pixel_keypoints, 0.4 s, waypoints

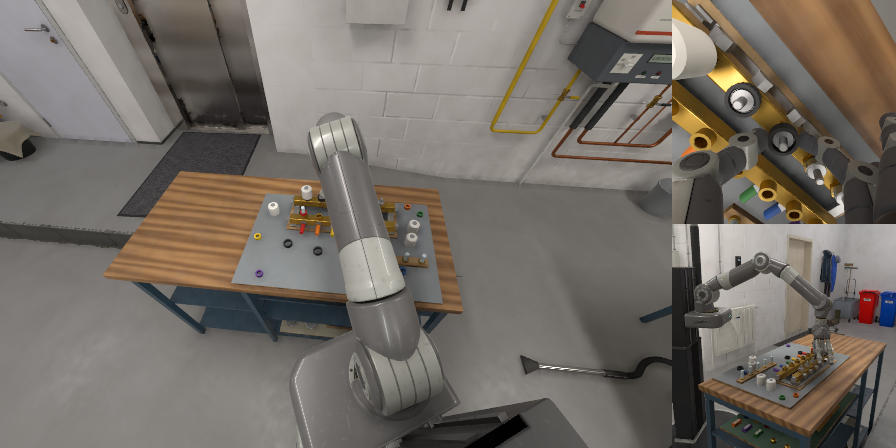R 3 -116 1076, 0 63 78, 78 -48 39, 30, tips 0 -28 175, 30 109 170, 0 25 177, -30 111 168. Base. Head -22 51. Camera 861, 0 -63 -77

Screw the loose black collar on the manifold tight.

R500423500495463494504451505t500496500i500502499m500503500r500503498 B500500500
